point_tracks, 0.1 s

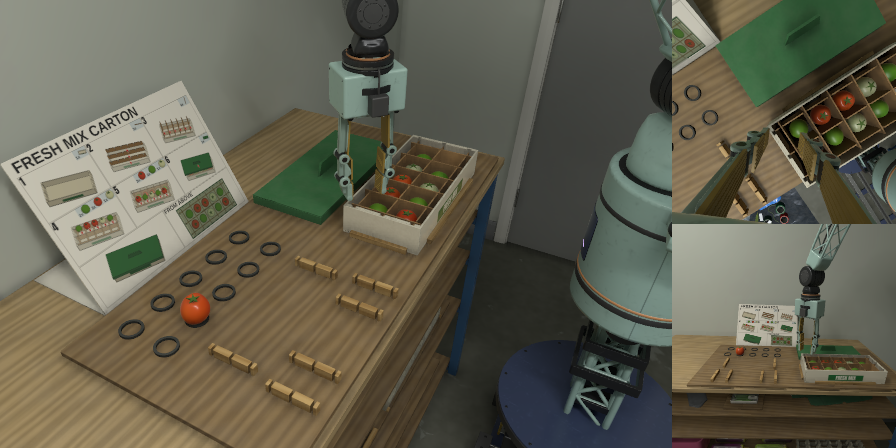R 57 -81 1092, 1 81 59, 94 -21 28, 58. Base. Camera 695, 1 -82 -58
0: (364.9, 127.1, 1.022)
1: (345.0, 185.8, 1.082)
2: (381.4, 178.3, 1.103)
base: (0.000, 0.000, 0.000)

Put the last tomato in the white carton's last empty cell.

0: (343.7, 136.2, 0.993)
1: (323.3, 196.1, 1.051)
2: (361.3, 189.1, 1.073)
